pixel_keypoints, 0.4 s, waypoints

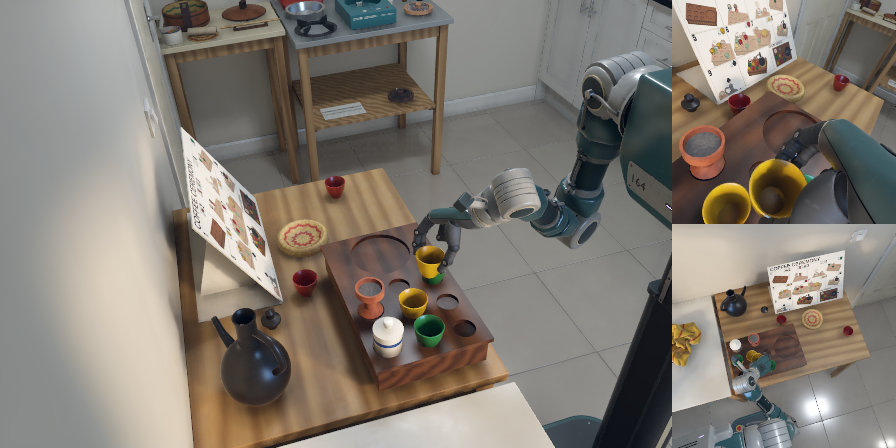R 186 65 1170, -29 87 41, -54 -50 68, 47, tips 15 14 125, 24 76 125, 6 75 125, -10 42 56, -22 42 51. Base. Camera 1836, -6 -78 -63

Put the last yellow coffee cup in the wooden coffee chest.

R643517463631611466611588457t501513499i499493499m500495499r500499500l501499500 B500499500
